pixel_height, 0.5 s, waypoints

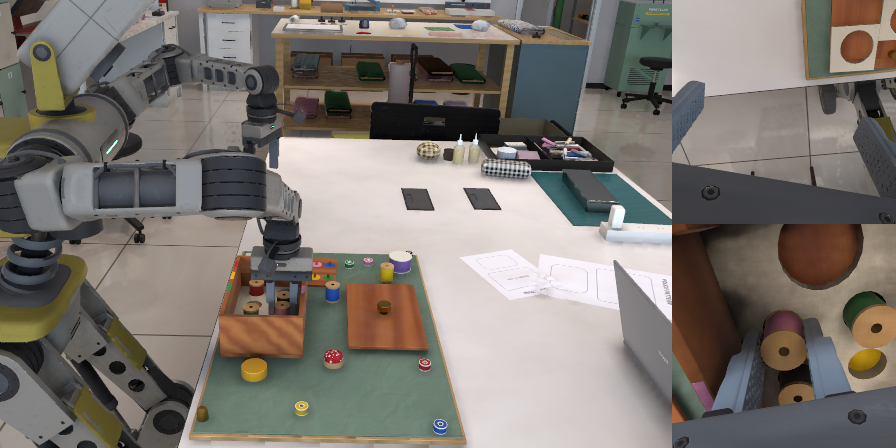R -84 639 1028, 0 100 0, -100 0 -1, 29. L -155 490 1385, 0 100 0, -33 0 -95, 110. Base. Camera 693, 1 41 91, 100 -3 0

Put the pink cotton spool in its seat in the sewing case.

R282310048500500499515 L262170203 B500500500
